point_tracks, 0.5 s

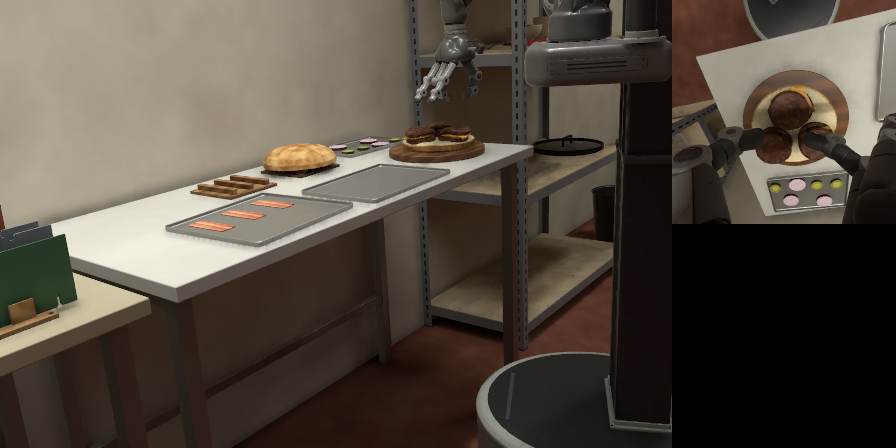R 346 -358 2015, 8 96 27, -82 22 -53, 47, tips 0 -36 158, 30 125 157, 0 34 160, -30 124 157. Base. Camera 1252, -8 -96 -28
0: (455.0, 54.3, 1.983)
1: (465.0, 96.0, 2.033)
2: (447.7, 98.9, 1.998)
3: (0.000, -0.036, 0.158)
4: (0.030, 0.125, 0.157)
5: (0.000, 0.034, 0.160)
6: (-0.030, 0.124, 0.157)
base: (0.000, 0.000, 0.000)

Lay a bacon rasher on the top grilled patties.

0: (455.0, 54.4, 1.983)
1: (465.0, 96.1, 2.033)
2: (447.8, 99.0, 1.998)
6: (-0.030, 0.125, 0.157)
base: (0.046, 0.000, 0.013)
